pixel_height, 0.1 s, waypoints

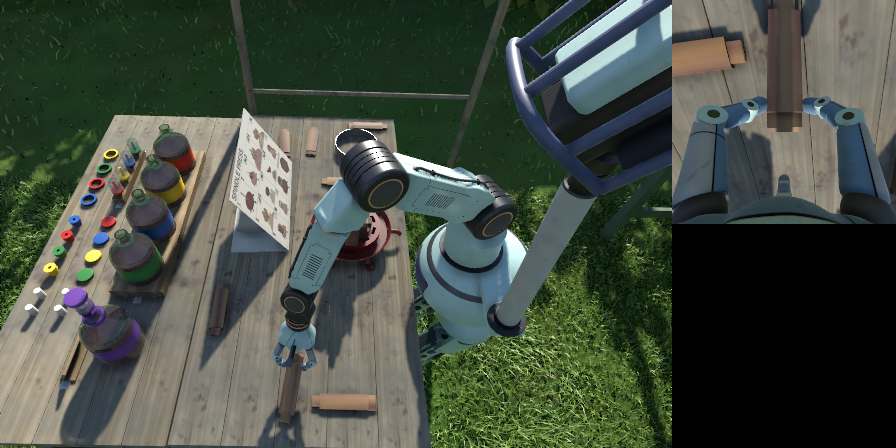R -78 1094 387, -7 96 -27, -79 11 60, 99, tips 0 -29 146, 24 17 148, -98 57 127. Base. Camera 1165, 2 79 61, 100 -3 0

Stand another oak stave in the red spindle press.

R294354113503500499485t500503499i497495499m500500500 B501500500
